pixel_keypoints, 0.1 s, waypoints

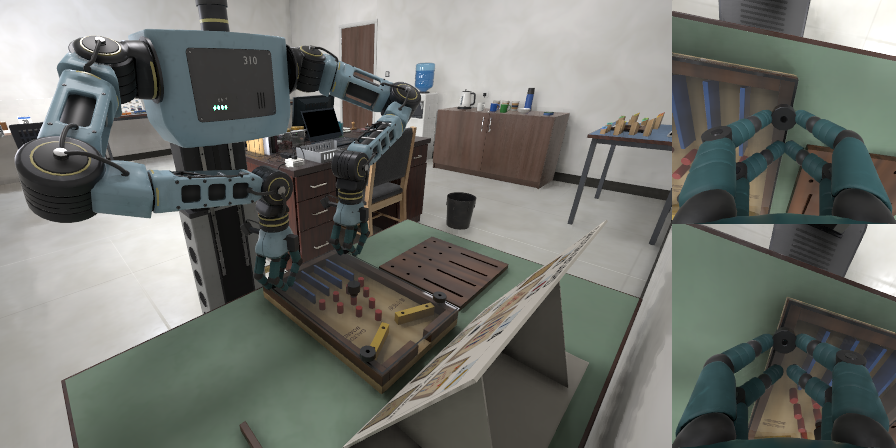R -122 127 724, 2 91 41, 49 -36 79, 20, tips 19 -18 131, 19 19 131, -19 10 128, -19 -9 128. L 38 65 857, 2 91 41, 62 -33 71, 20, tips 19 17 131, 19 -19 131, -19 -5 127, -19 7 128. Base. Camera 1256, -2 -91 -41

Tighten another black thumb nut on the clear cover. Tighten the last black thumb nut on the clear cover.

R434514489434590506444586473t500510496i500482493m500493497r500507498 L509474491514538478505540506t500491497i500513495m500500499r500500499 B499500500
